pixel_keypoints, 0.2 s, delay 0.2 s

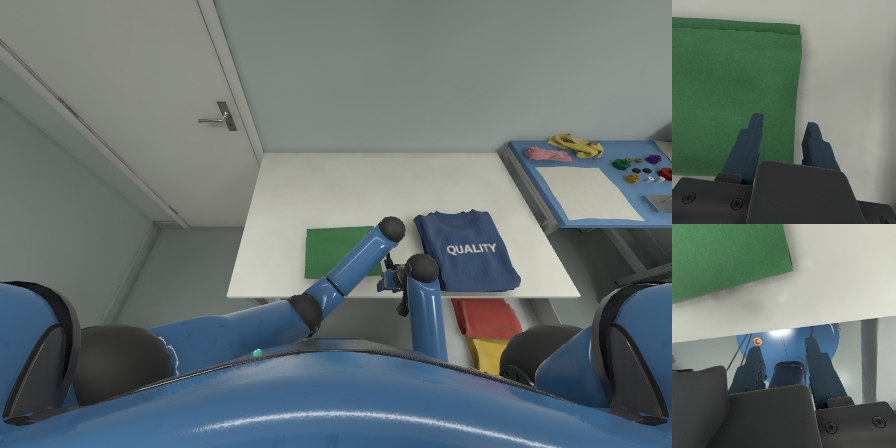R 169 211 741, -17 45 87, 98 10 14, 42. L 153 71 832, 1 25 97, 100 8 -3, 42. Base. Head 0 57. Camera 1632, 0 -54 -84

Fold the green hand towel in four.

R560581499539593503557593500 L552514508549525510534525500 B558500500 E501500
